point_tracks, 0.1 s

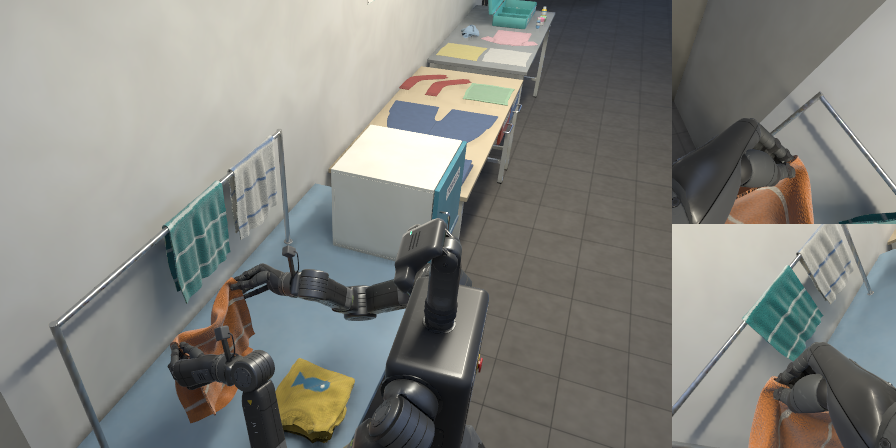R -259 158 1489, -94 33 -1, -16 -42 89, 0, tips 15 41 125, 21 53 126, 1 52 126, -12 47 122, -28 49 110. L -355 284 1313, -48 -28 83, 83 -46 32, 0, tips 15 -39 126, 21 -54 127, 2 -50 126, -13 -47 122, -28 -50 110. Base. Camera 1439, -2 -82 -58
0: (278.4, 268.7, 1.490)
1: (234.5, 286.3, 1.480)
2: (234.5, 282.3, 1.498)
3: (0.015, 0.041, 0.125)
4: (0.021, 0.053, 0.126)
5: (0.001, 0.052, 0.126)
6: (-0.012, 0.047, 0.122)
7: (-0.028, 0.049, 0.110)
10: (193.3, 373.9, 1.213)
11: (182.9, 345.3, 1.317)
12: (174.8, 350.0, 1.310)
13: (0.015, -0.039, 0.126)
14: (0.021, -0.054, 0.127)
15: (0.002, -0.050, 0.126)
16: (-0.013, -0.047, 0.122)
17: (-0.028, -0.050, 0.110)
base: (0.000, 0.000, 0.000)

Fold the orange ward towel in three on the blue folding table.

0: (280.3, 269.7, 1.489)
1: (236.5, 287.5, 1.479)
2: (236.4, 283.5, 1.497)
3: (0.022, 0.087, 0.096)
4: (0.018, 0.024, 0.111)
5: (0.005, 0.038, 0.118)
10: (195.6, 374.5, 1.214)
11: (185.0, 346.1, 1.317)
12: (177.0, 350.8, 1.311)
13: (0.022, -0.089, 0.095)
14: (0.019, -0.025, 0.112)
15: (0.006, -0.037, 0.118)
17: (-0.028, -0.049, 0.110)
